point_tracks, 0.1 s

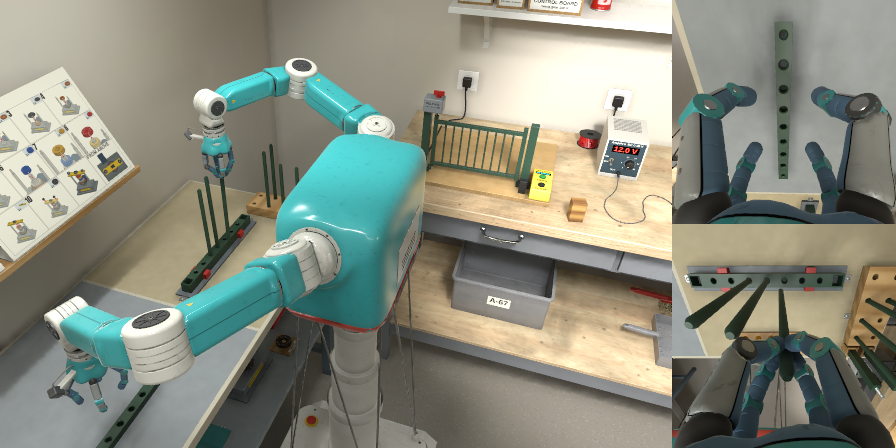R -333 -146 1639, 0 80 59, 91 -25 33, 6, tips 0 -8 123, 9 0 124, 0 11 124, -10 0 123. L -493 351 1191, 2 81 59, -90 27 -34, 68, tips 0 41 123, 41 0 123, 0 -41 123, -41 0 123. Base. Camera 1132, -1 -81 -59
0: (214.0, 134.8, 1.567)
1: (215.1, 173.2, 1.634)
2: (223.8, 171.2, 1.643)
3: (0.000, -0.008, 0.123)
4: (0.009, 0.000, 0.124)
5: (0.000, 0.011, 0.124)
6: (-0.010, 0.000, 0.123)
10: (83.4, 352.4, 1.121)
11: (77.2, 398.8, 1.176)
12: (121.0, 383.3, 1.207)
13: (0.000, 0.041, 0.123)
14: (0.041, 0.000, 0.123)
15: (0.000, -0.041, 0.123)
16: (-0.041, 0.000, 0.123)
base: (0.000, 0.000, 0.000)

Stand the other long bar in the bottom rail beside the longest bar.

0: (214.1, 134.6, 1.567)
1: (216.1, 172.8, 1.635)
2: (222.9, 171.3, 1.642)
3: (0.000, 0.010, 0.111)
4: (-0.018, 0.001, 0.105)
5: (0.001, -0.016, 0.105)
6: (0.014, 0.001, 0.107)
10: (83.5, 352.5, 1.121)
11: (77.2, 398.9, 1.176)
12: (121.1, 383.3, 1.207)
